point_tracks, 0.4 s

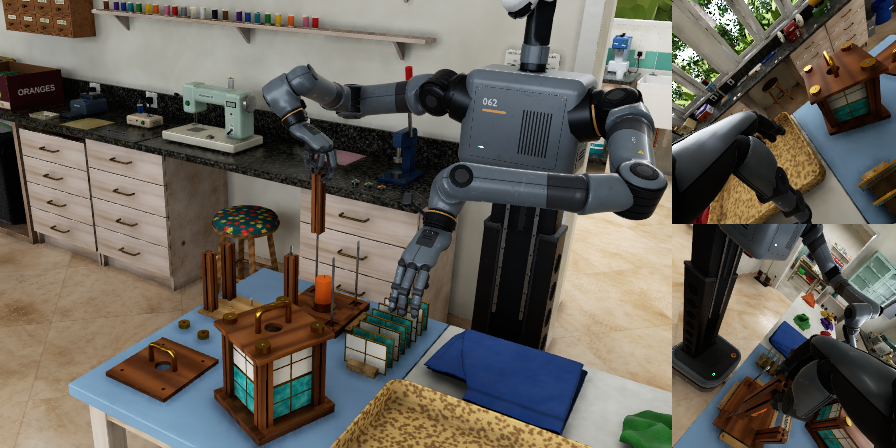R -41 -120 1591, -3 93 37, 87 21 -45, 20, tips 17 28 123, 25 65 124, 6 65 124, -14 43 56. L 148 138 1251, -3 93 37, 53 -30 79, 96, tips 17 13 122, 29 -106 123, 6 -107 125, -18 -107 121. Base. Camera 824, 3 -93 -37
0: (319.2, 127.0, 1.546)
1: (311.4, 173.1, 1.600)
2: (325.3, 176.0, 1.582)
3: (0.017, 0.028, 0.123)
4: (0.025, 0.065, 0.124)
5: (0.006, 0.065, 0.124)
6: (-0.014, 0.043, 0.056)
10: (416.1, 237.0, 1.207)
11: (423.6, 282.6, 1.297)
12: (397.6, 305.6, 1.205)
13: (0.017, 0.013, 0.122)
14: (0.029, -0.106, 0.123)
15: (0.006, -0.107, 0.125)
16: (-0.018, -0.107, 0.121)
base: (0.000, 0.000, 0.000)

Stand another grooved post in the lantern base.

0: (319.0, 129.7, 1.549)
1: (313.6, 176.2, 1.600)
2: (322.5, 178.0, 1.588)
3: (0.019, 0.047, 0.117)
4: (0.024, 0.054, 0.121)
5: (0.006, 0.056, 0.121)
6: (-0.013, 0.043, 0.056)
